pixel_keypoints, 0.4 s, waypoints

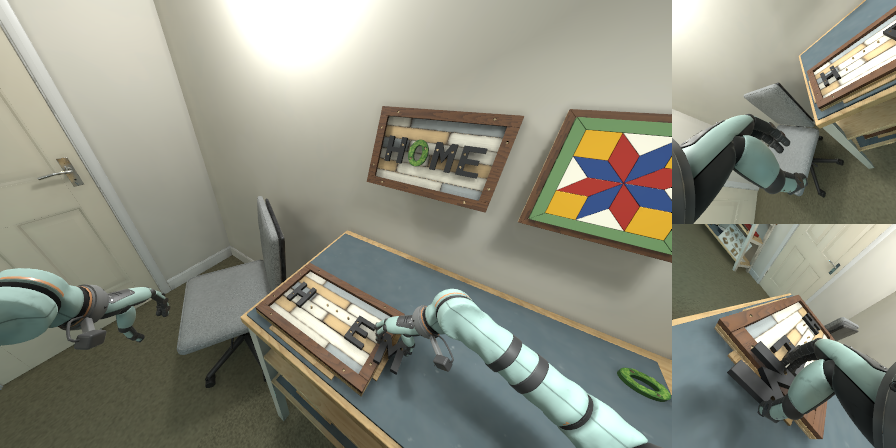R 142 300 565, 0 85 53, -86 -27 43, 53, tips 13 8 104, 18 73 105, 4 74 106. L -370 199 457, -1 84 54, -17 53 -83, 41, tips 13 -12 105, 18 -66 105, 3 -66 106. Base. Head 0 27. Camera 622, 0 -84 -54

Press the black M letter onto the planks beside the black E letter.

R523592609530647604511631593t501514499i500492500m500494499 L285584499300671493329626504i500500500 E500500
